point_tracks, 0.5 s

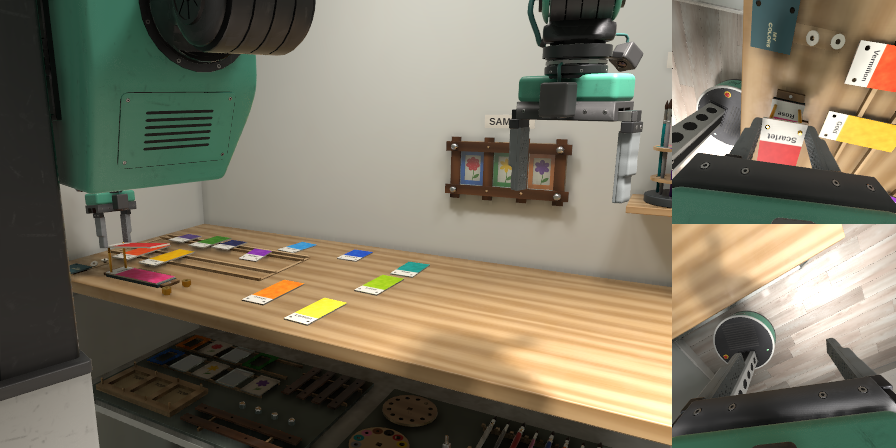R 262 -44 648, 1 98 22, 66 16 -73, 110. L -539 42 1396, 8 99 9, 51 -12 85, 57. Base. Camera 424, -1 -98 -22
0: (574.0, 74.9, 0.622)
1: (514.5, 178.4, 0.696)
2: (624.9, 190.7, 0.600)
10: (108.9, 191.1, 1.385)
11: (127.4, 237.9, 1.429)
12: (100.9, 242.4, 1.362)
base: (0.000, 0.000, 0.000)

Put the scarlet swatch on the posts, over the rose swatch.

0: (574.2, 74.9, 0.621)
1: (514.6, 178.4, 0.695)
2: (625.0, 190.8, 0.600)
10: (109.2, 196.1, 1.388)
11: (126.1, 242.9, 1.428)
12: (103.0, 247.1, 1.370)
